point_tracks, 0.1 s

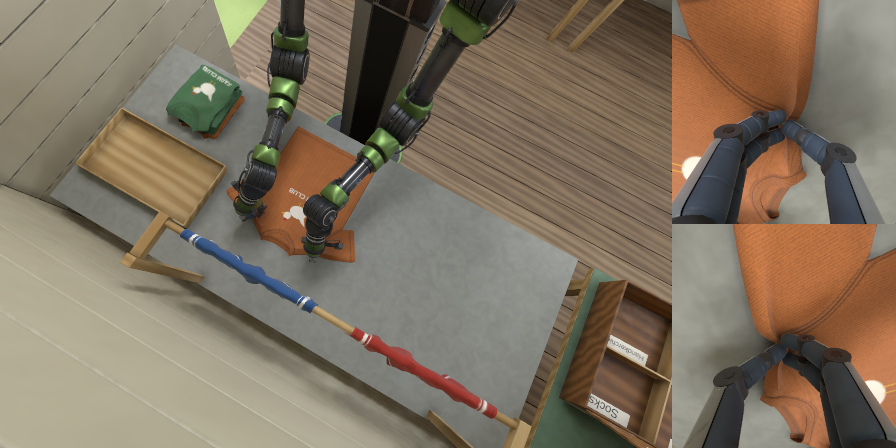R -277 -36 1170, -5 24 97, 75 -64 20, 0, tips 0 -6 145, 12 5 147, -12 5 146. L -68 85 1151, -5 24 97, -21 95 -24, 0, tips 0 6 145, 12 -6 146, -12 -5 146. Base. Camera 1157, 5 -24 -97
0: (246.8, 201.7, 1.053)
1: (251.6, 214.2, 1.168)
2: (256.2, 210.5, 1.171)
3: (0.000, -0.006, 0.145)
4: (0.012, 0.005, 0.147)
5: (-0.012, 0.005, 0.146)
10: (314.2, 241.6, 1.035)
11: (314.0, 251.2, 1.148)
12: (315.4, 245.4, 1.153)
13: (0.000, 0.006, 0.145)
14: (0.012, -0.006, 0.146)
15: (-0.012, -0.005, 0.146)
base: (0.000, 0.000, 0.000)

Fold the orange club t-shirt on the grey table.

0: (247.1, 199.9, 1.046)
1: (251.5, 212.9, 1.160)
2: (256.2, 209.1, 1.165)
3: (0.000, 0.019, 0.130)
4: (0.012, -0.014, 0.136)
5: (-0.012, -0.015, 0.136)
10: (315.3, 239.7, 1.027)
11: (314.6, 250.0, 1.140)
12: (316.0, 244.3, 1.145)
13: (0.000, -0.017, 0.131)
14: (0.012, 0.012, 0.137)
15: (-0.012, 0.014, 0.136)
